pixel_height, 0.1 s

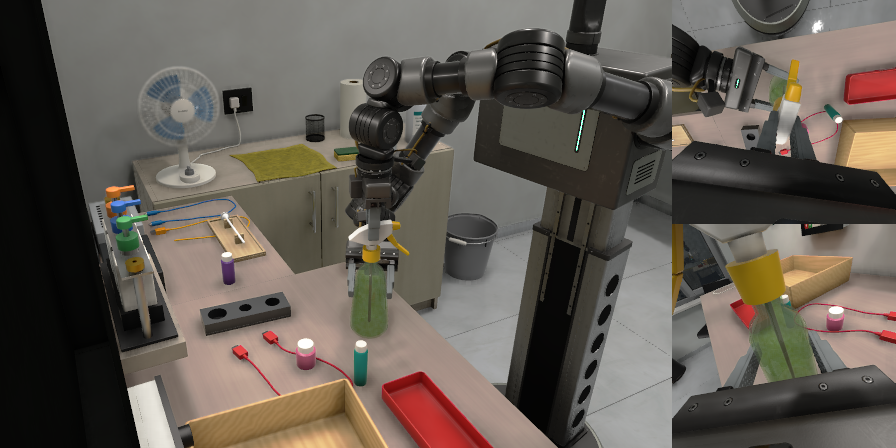R 68 656 989, -8 31 -95, -100 0 9, 66. L 70 522 994, 0 100 0, 9 0 -100, 17. Base. Camera 752, 0 45 89, 100 0 0

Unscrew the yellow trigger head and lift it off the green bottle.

R369290096500500500498 L372230231500442500495 B500500500
